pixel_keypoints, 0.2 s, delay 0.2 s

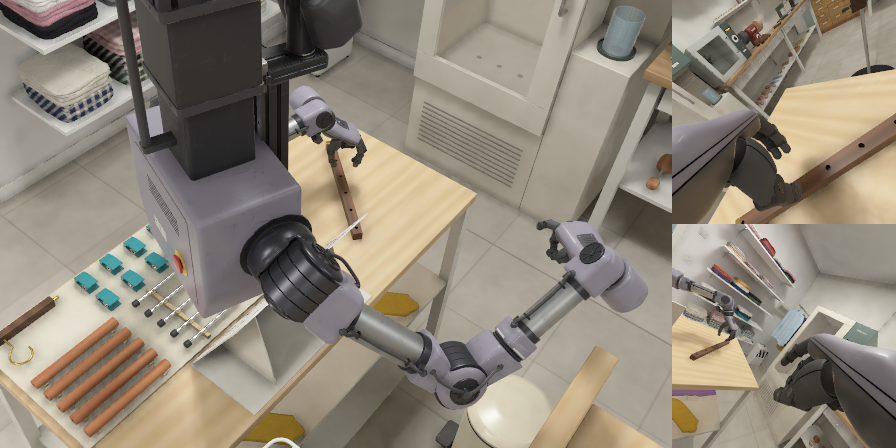R 429 52 1479, -15 23 96, -15 -97 21, 16, tips 15 43 125, 25 97 125, 5 51 126, -11 40 66, -27 37 60. L 23 -167 1988, -6 68 73, -98 12 -18, 42, tips 15 -19 124, 23 -75 126, 5 -75 125, -11 -40 66, -27 -37 60. Base. Camera 2231, 5 -68 -73

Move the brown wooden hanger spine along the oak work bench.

R740518500714548500710526499t500501500i500495500m500500499r500500500l500500500 L510374516494426515519421516t500500500i500500500m500500500r500500500l500500500 B500500500
